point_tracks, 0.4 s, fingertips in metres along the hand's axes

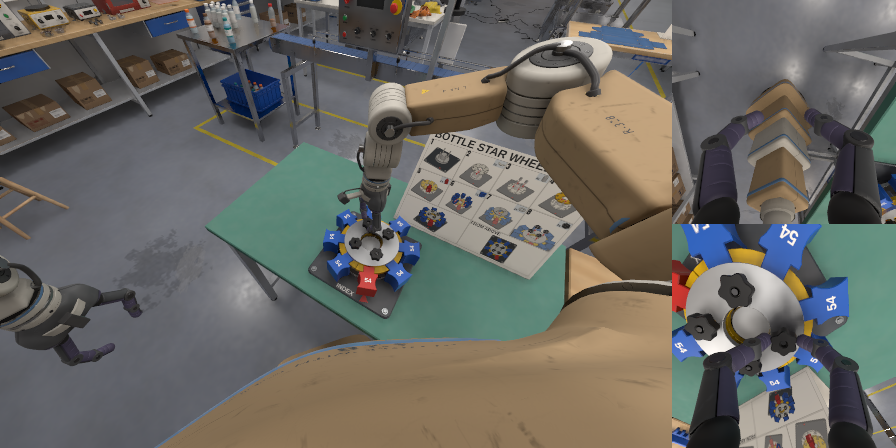R 87 -6 621, 0 58 81, -28 -78 56, 28, tips 0 -23 145, 0 22 146. L -412 202 428, 0 58 82, 29 -78 55, 47, tips 0 32 146, 0 -32 146. Base. Head -17 54. Camera 619, 0 -58 -81
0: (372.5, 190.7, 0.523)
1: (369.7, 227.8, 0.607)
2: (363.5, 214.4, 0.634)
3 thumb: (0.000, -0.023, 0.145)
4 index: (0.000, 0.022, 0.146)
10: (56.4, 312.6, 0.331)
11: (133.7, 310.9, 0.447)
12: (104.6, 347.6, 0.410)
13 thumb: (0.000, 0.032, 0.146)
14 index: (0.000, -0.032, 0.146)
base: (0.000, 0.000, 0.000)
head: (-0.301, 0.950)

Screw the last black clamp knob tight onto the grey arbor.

0: (373.7, 190.3, 0.524)
1: (374.8, 226.6, 0.609)
2: (360.1, 215.0, 0.633)
3 thumb: (0.000, -0.026, 0.145)
4 index: (0.000, 0.026, 0.146)
10: (56.6, 312.5, 0.331)
11: (133.9, 310.8, 0.447)
12: (104.7, 347.6, 0.410)
head: (-0.299, 0.950)
